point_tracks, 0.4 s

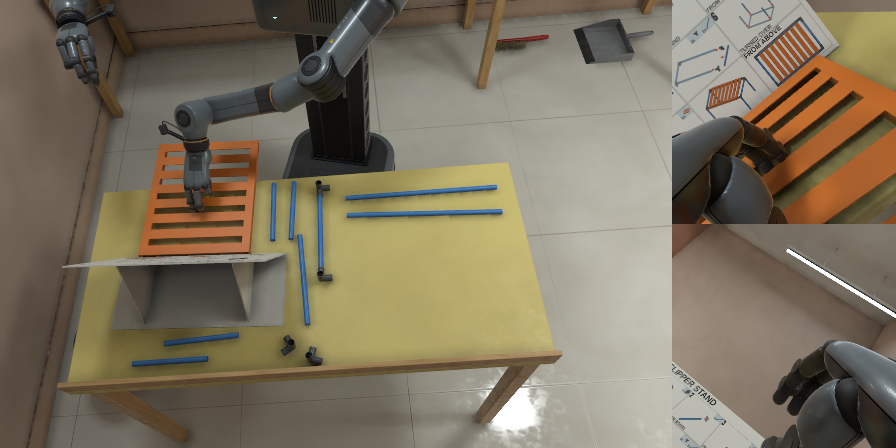R -543 -328 1259, 27 95 16, 15 13 -98, 31, tips 16 23 124, 26 71 125, 6 71 124, -13 40 67. L -364 -81 1526, 6 51 86, 1 -86 51, 68, tips 17 -5 124, 28 -90 125, 6 -90 125, -13 -42 57. Base. Camera 2051, -6 -50 -86
0: (72.3, 21.6, 1.239)
1: (94.2, 77.2, 1.284)
2: (87.8, 74.3, 1.233)
3: (0.016, 0.023, 0.124)
4: (0.026, 0.071, 0.125)
5: (0.006, 0.071, 0.124)
6: (-0.013, 0.040, 0.067)
10: (187.5, 166.4, 1.423)
11: (202.2, 179.7, 1.548)
12: (198.0, 206.8, 1.503)
13: (0.017, -0.005, 0.124)
14: (0.028, -0.090, 0.125)
15: (0.006, -0.090, 0.125)
16: (-0.013, -0.042, 0.057)
base: (0.000, 0.000, 0.000)

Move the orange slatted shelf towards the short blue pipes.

0: (72.1, 21.9, 1.239)
1: (94.1, 77.5, 1.284)
2: (87.7, 74.6, 1.233)
4: (0.025, 0.071, 0.125)
5: (0.006, 0.070, 0.125)
10: (187.6, 167.2, 1.422)
11: (202.4, 179.2, 1.548)
12: (198.1, 207.8, 1.502)
13: (0.017, -0.003, 0.124)
14: (0.028, -0.093, 0.125)
15: (0.006, -0.092, 0.125)
16: (-0.013, -0.041, 0.057)
